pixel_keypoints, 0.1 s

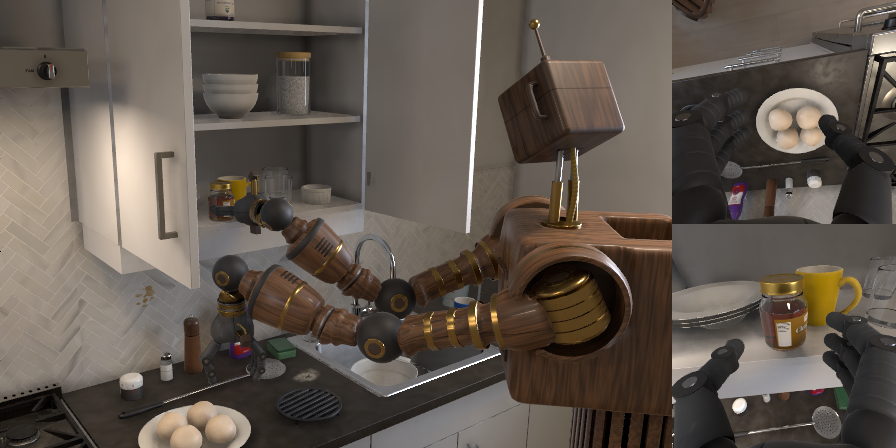R -262 -45 1733, -55 -10 83, 84 -14 53, 84, tips 0 -52 145, 23 50 147, 0 50 146, -23 50 146. L -224 326 1471, -2 96 28, -92 10 -38, 73, tips 0 46 145, 23 -44 146, 0 -44 146, -23 -45 146. Camera 918, 1 -97 -23

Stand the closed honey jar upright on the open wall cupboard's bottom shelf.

R419479493379477494419470495t500499500i500500500m500500500r500500500 L396646500375727499419714501t500500500i500500500m500500500r500500500
